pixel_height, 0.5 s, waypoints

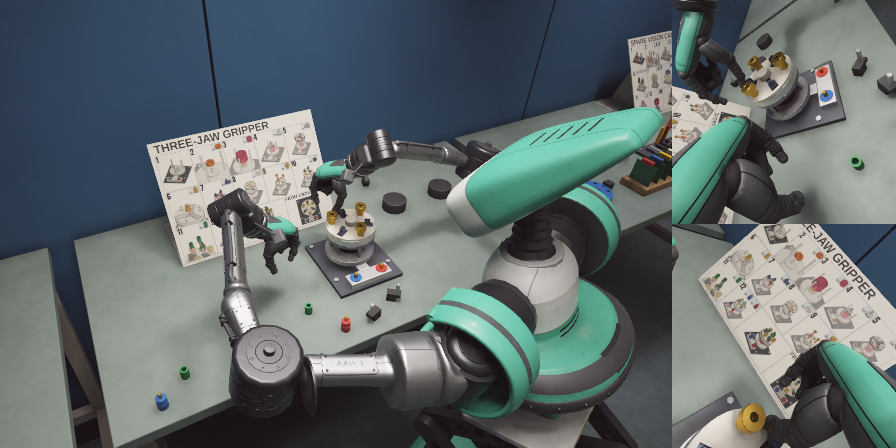R -8 699 962, -9 99 5, -85 -11 52, 21, tips 15 22 124, 15 72 126, 6 44 74, -10 40 66, -21 39 59. L -98 728 785, 0 100 0, -64 0 -77, 21, tips 15 -21 125, 15 -72 125, 6 -43 74, -10 -40 66, -21 -39 59. Base. Camera 840, 1 62 78, 100 -2 0

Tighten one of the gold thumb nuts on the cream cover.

R325203141500500500501t500499500i500499500m500500500r500500499l501500500 L282261112500500500565t500532499i507469500m499452551r500500499l501500499 B500500500
